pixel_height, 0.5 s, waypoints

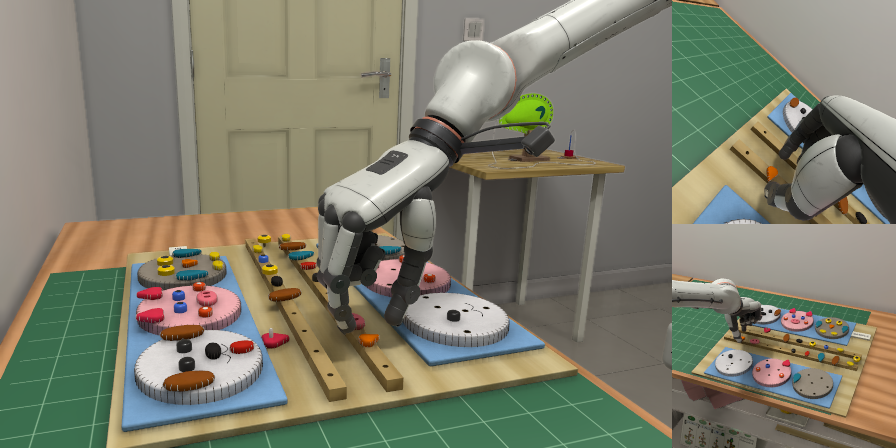R 42 261 586, -6 100 -3, -88 -7 -48, 22, tips 21 36 176, 22 97 178, 9 62 105, -14 57 94, -31 56 85. Base. Camera 321, 0 26 96, 100 -1 0

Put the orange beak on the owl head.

R370328040500500500501t500500500i500500500m500500500r500500500l500500500 B500500500
